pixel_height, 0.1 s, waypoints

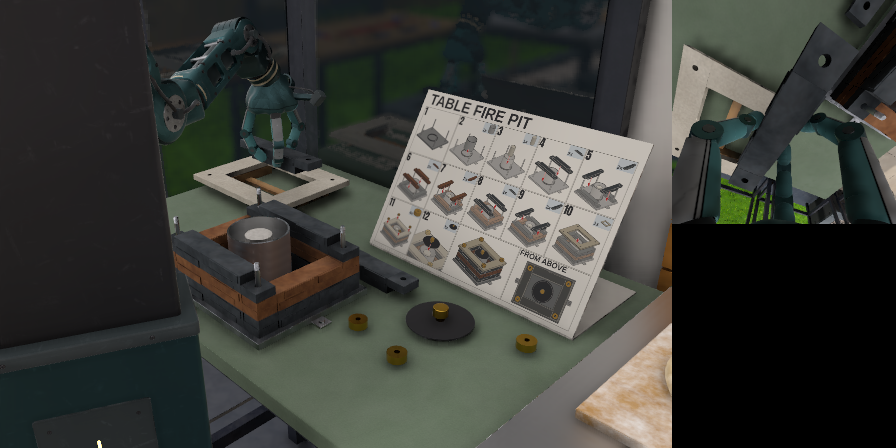R -125 465 1259, 0 100 0, -72 0 -69, 39, tips 0 -35 152, 21 12 150, -21 12 150. Base. Camera 603, -1 44 90, 100 2 0

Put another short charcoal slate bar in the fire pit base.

R278161148500521500486t500515496i490494495m511494495 B500500500
